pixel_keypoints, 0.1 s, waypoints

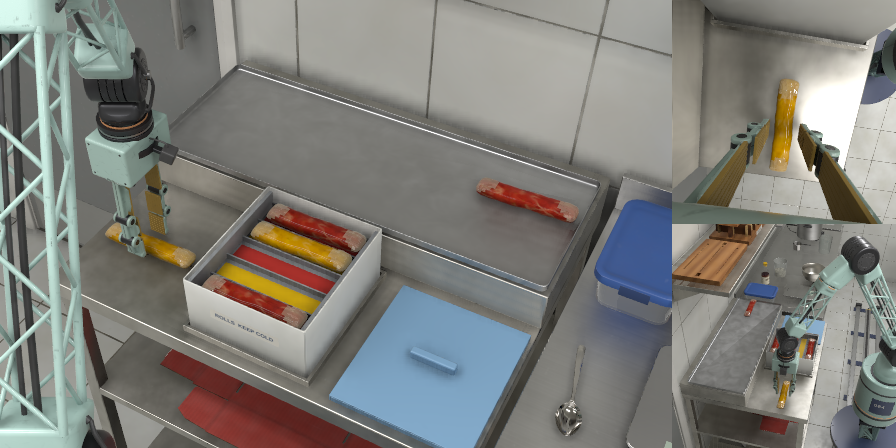R -340 15 1666, 0 73 69, -48 60 -64, 54. Base. Camera 1209, 0 -72 -69

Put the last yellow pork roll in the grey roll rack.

R303433501325491501300528501 B500500500
